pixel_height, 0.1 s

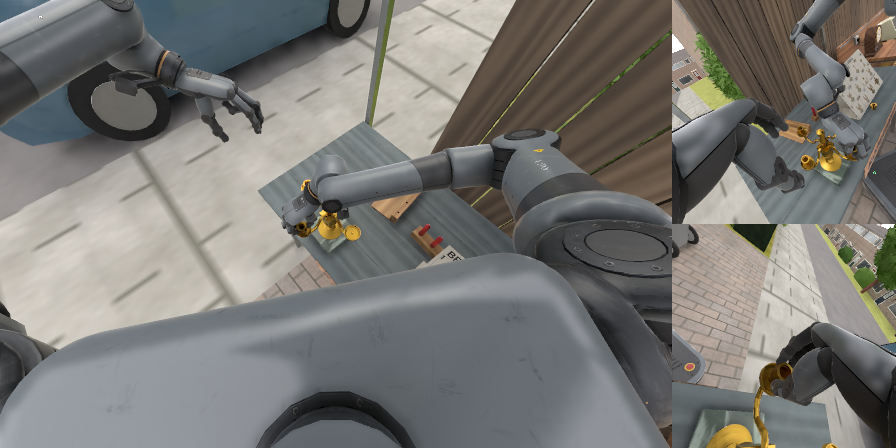R -102 622 268, 0 100 3, -94 1 -35, 20, tips 17 29 123, 25 66 124, 6 65 124, -14 43 56. L -223 387 410, 23 95 -21, -96 20 -19, 67, tips 17 -5 124, 27 -88 125, 6 -88 125, -13 -41 67. Base. Head -11 66. Camera 834, 0 91 41, 100 0 0

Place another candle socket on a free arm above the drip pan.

R301226211500517501485t501510497i500496499m500495498r500499500 L239129447500500500501t500500500i500500500m500500500r500500500 B500500500
